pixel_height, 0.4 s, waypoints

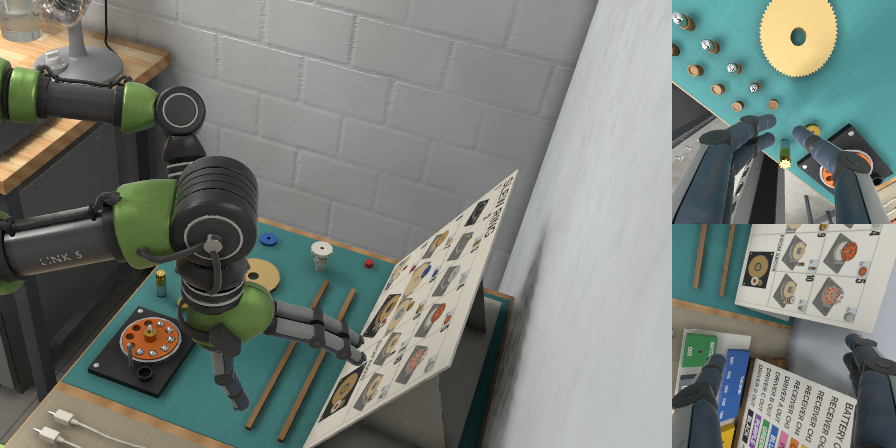R 23 620 512, 62 78 5, 78 -62 5, 126, tips 0 -75 146, 12 74 147, -12 74 147. L -142 795 870, 0 100 0, 35 0 -94, 18, tips 0 18 146, 12 -17 147, -12 -17 146. Camera 854, 7 62 78, 99 -11 0

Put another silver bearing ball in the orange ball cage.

R293372234i500500500m500500500 L203244055501439500499t500500499i500500500m500499500
